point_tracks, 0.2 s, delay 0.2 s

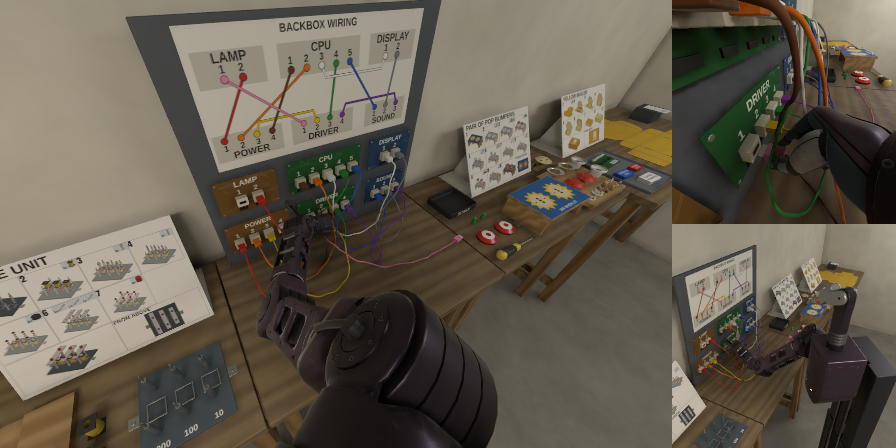R -64 -1 890, -30 15 94, 90 -28 33, 7, tips 11 26 106, 13 53 107, 6 38 53, -8 36 47, -19 35 43. Base. Head -65 43. Camera 1578, 0 -73 -68
0: (325.2, 216.4, 0.777)
1: (311.6, 223.9, 0.886)
2: (319.3, 221.6, 0.895)
3: (0.011, 0.026, 0.106)
4: (0.013, 0.053, 0.107)
5: (0.006, 0.038, 0.053)
6: (-0.008, 0.036, 0.047)
7: (-0.019, 0.035, 0.043)
base: (0.000, 0.000, 0.000)
head: (-1.131, 0.752)

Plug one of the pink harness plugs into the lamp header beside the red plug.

0: (324.3, 216.2, 0.779)
1: (311.8, 222.9, 0.889)
2: (317.4, 221.3, 0.896)
3: (0.013, 0.040, 0.102)
4: (0.015, 0.039, 0.103)
6: (-0.009, 0.036, 0.047)
7: (-0.018, 0.035, 0.044)
